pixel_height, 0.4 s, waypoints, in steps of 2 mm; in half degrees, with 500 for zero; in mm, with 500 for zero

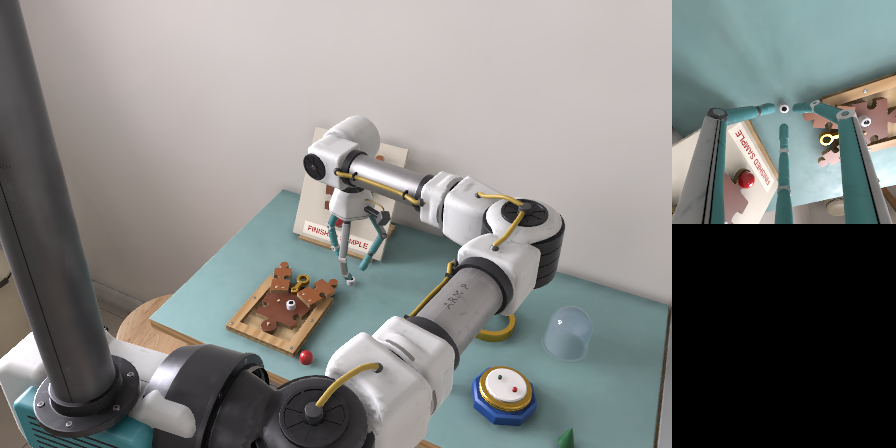R 23 806 888, 0 100 0, -98 0 -22, 31, tips 0 -22 200, 19 11 200, -19 11 199. Camera 1671, -1 62 79, 100 1 0

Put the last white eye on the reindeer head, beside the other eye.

R351278416500500500501t500500500i500500500m500499500
